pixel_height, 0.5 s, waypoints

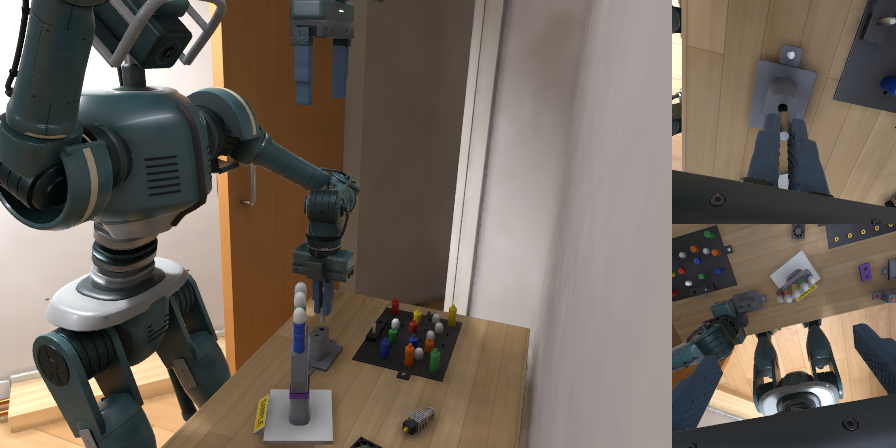R -17 63 762, 0 100 0, -38 0 -92, 110. L -13 491 931, 0 100 0, 93 0 -38, 8. Base. Camera 596, 1 32 95, 100 -3 0

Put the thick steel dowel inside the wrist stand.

R322091533 L322312092500500500492 B500500500
